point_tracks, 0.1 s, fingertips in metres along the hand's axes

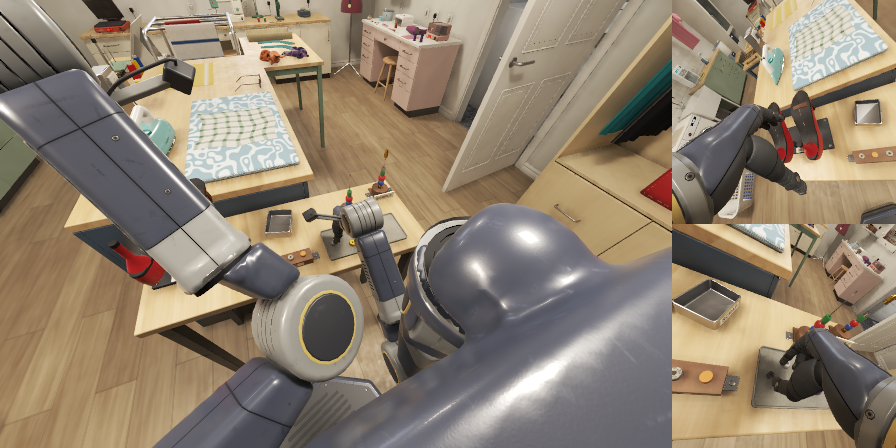R -1 32 687, -17 64 75, -2 -76 65, 11, tips 15 28 124, 15 66 126, 6 43 74, -10 40 66, -22 39 60. L -283 -55 380, 0 65 76, 63 59 -50, 96, tips 15 12 123, 21 -106 124, 4 -106 125, -13 -107 122, -28 -104 102. Camera 598, 0 -65 -76
0: (342.8, 205.6, 0.597)
1: (334.9, 238.2, 0.677)
2: (334.7, 229.7, 0.697)
3 thumb: (0.015, 0.028, 0.124)
4 index: (0.015, 0.066, 0.126)
5 middle: (0.006, 0.043, 0.074)
6 ring: (-0.010, 0.040, 0.066)
7 little: (-0.022, 0.039, 0.060)
10: (105.9, 115.3, 0.288)
11: (170.9, 209.0, 0.350)
12: (152.4, 172.0, 0.409)
13 thumb: (0.015, 0.012, 0.123)
14 index: (0.021, -0.106, 0.124)
15 middle: (0.004, -0.106, 0.125)
16 ring: (-0.013, -0.107, 0.122)
17 little: (-0.028, -0.104, 0.102)

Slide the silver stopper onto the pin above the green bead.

0: (342.7, 206.1, 0.599)
1: (334.7, 238.5, 0.678)
2: (334.6, 230.0, 0.699)
4 index: (0.015, 0.065, 0.126)
7 little: (-0.021, 0.039, 0.060)
10: (105.4, 115.5, 0.288)
11: (170.7, 209.1, 0.350)
12: (152.2, 172.0, 0.408)
